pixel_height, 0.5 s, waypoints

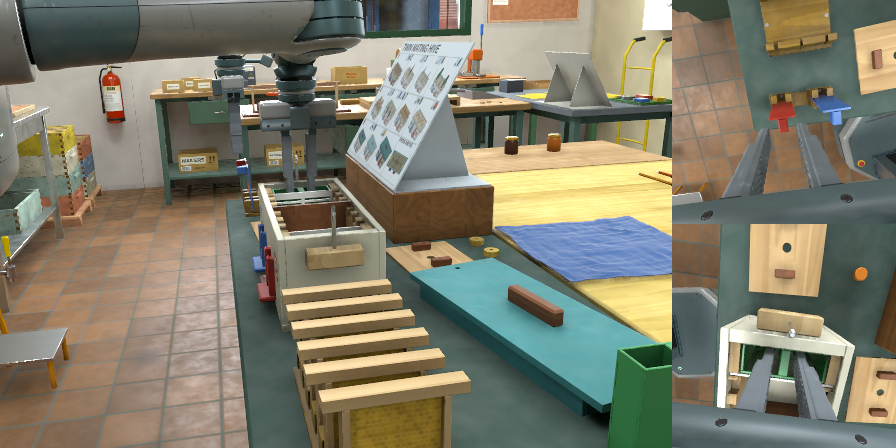R -72 275 1108, 0 100 0, 98 0 18, 26. L -240 249 1474, 0 100 0, 19 0 -98, 36. Base. Camera 393, -1 29 96, 100 3 0

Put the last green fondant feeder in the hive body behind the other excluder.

R307158186 L236146144 B500500500
